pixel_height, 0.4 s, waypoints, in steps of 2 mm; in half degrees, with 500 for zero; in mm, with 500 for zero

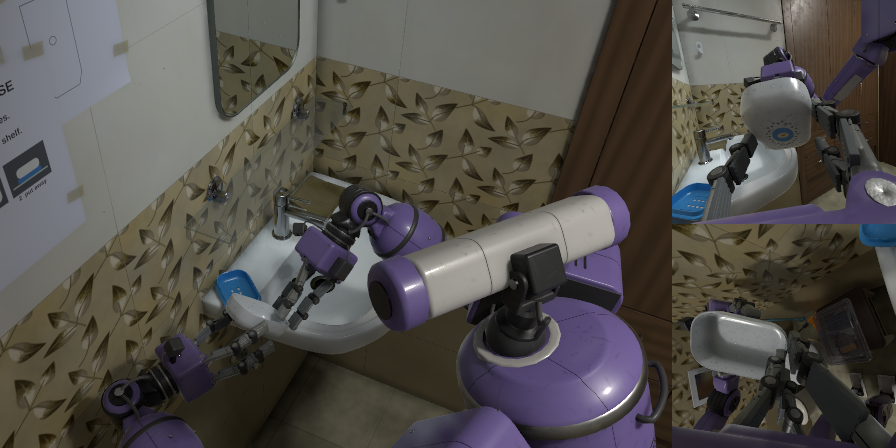R -53 938 849, -54 69 -48, 59 72 36, 0. L -117 928 801, 78 -14 61, 60 -10 -79, 77. Camera 1960, 3 64 76, 100 -5 0

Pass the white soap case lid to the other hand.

R285311511500500500516 L248325516500500500479
